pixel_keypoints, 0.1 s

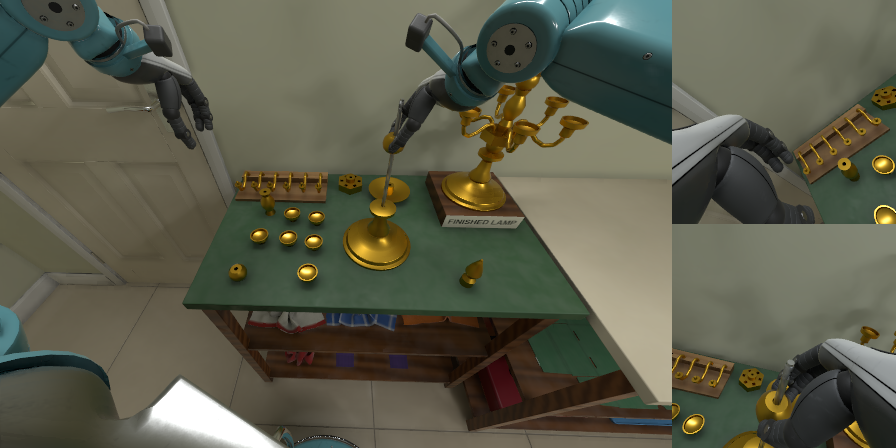R 106 -146 430, -43 55 71, 28 -67 69, 30, tips 17 24 124, 24 69 125, 6 69 125. L -247 -163 439, 7 69 72, 3 72 -69, 50, tips 15 -14 124, 24 -79 125, 7 -79 125. Base. Camera 489, 0 -69 -72

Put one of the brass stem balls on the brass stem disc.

R601329605554420600556404571t503520495i498490497m501491497 L320241500352377496367347504t500500500i499500500m500500500 B500500500
